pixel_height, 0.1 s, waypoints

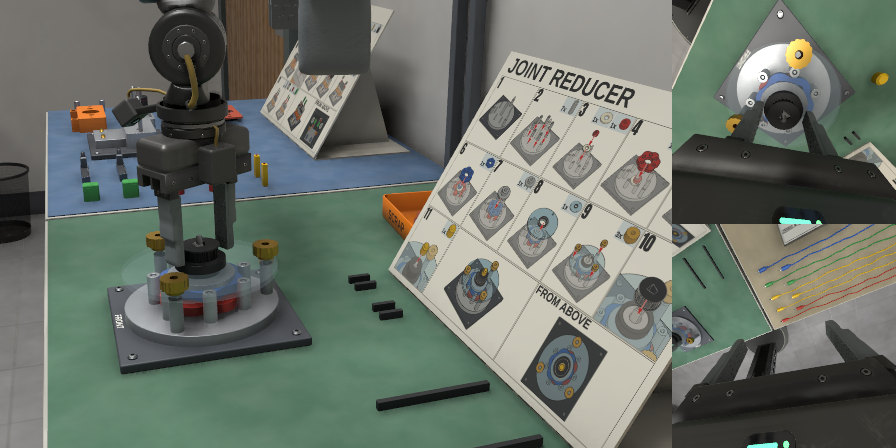R -9 28 303, 0 100 0, 15 0 -99, 110. L -141 312 795, 0 100 0, 67 0 75, 56. Base. Camera 398, 0 34 94, 100 -1 0

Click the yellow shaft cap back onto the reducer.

R308012370 L199237095500501500500 B500500500
